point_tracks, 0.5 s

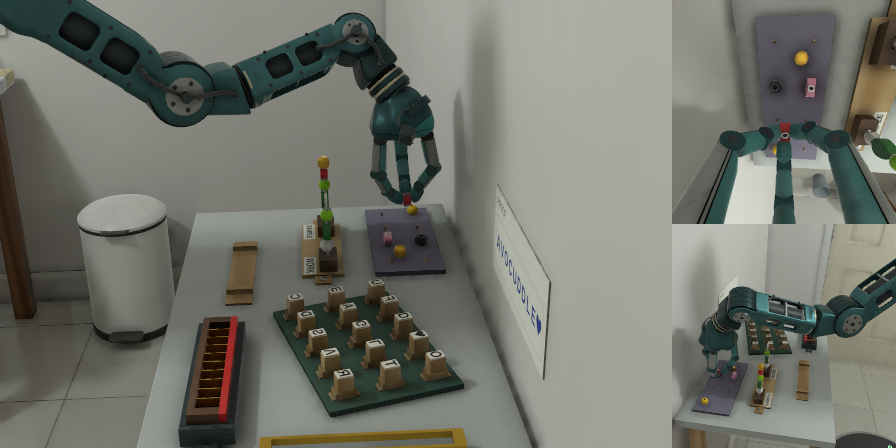R 107 -49 1429, 10 91 40, -88 -11 47, 10, tips 0 -12 152, 13 7 152, -12 7 152. Base. Camera 601, -3 -92 -40
0: (399.9, 114.9, 1.382)
1: (414.8, 191.8, 1.422)
2: (396.6, 190.0, 1.437)
3: (0.000, -0.012, 0.152)
4: (0.013, 0.007, 0.152)
5: (-0.012, 0.007, 0.152)
base: (0.000, 0.000, 0.000)

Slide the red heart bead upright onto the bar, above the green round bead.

0: (349.7, 79.3, 1.295)
1: (361.0, 162.4, 1.338)
2: (348.5, 160.9, 1.347)
3: (0.000, -0.005, 0.149)
4: (0.005, 0.003, 0.148)
5: (-0.005, 0.002, 0.148)
